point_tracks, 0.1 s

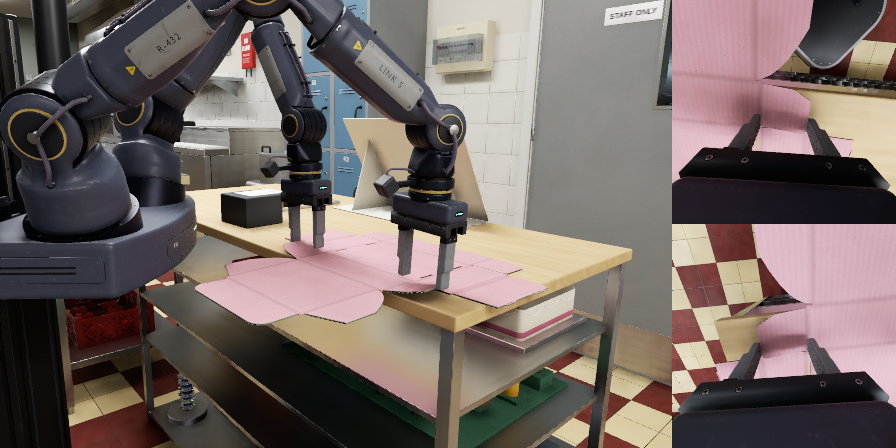R 135 78 785, -4 97 24, -63 -21 75, 67. L -59 30 1017, 1 99 16, -64 -12 76, 67. Base. Camera 1103, 1 -98 -20
0: (428.4, 196.9, 0.757)
1: (444.2, 281.2, 0.753)
2: (401.7, 265.5, 0.817)
10: (304.3, 178.2, 0.998)
11: (293.3, 235.1, 1.050)
12: (319.0, 241.1, 0.984)
base: (0.000, 0.000, 0.000)

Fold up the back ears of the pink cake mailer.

0: (424.4, 185.9, 0.761)
1: (438.4, 269.6, 0.760)
2: (397.3, 254.2, 0.822)
10: (306.7, 170.0, 0.988)
11: (296.8, 228.5, 1.039)
12: (322.3, 233.0, 0.973)
